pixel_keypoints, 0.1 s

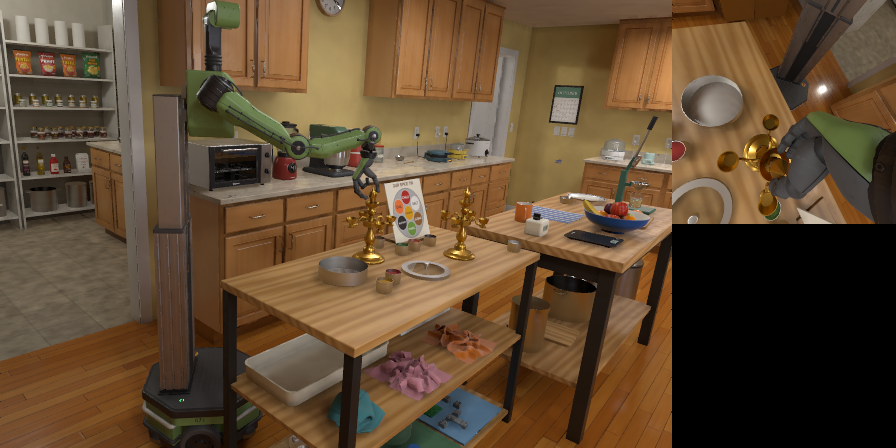R 136 -120 1890, 48 87 10, -85 44 31, 39, tips 15 19 125, 24 73 126, 6 74 126, -10 41 66. Base. Camera 640, 5 -96 -26

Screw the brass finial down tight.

R519412500539448501528456499t500501500i500500500m500500500r500499500 B500500500
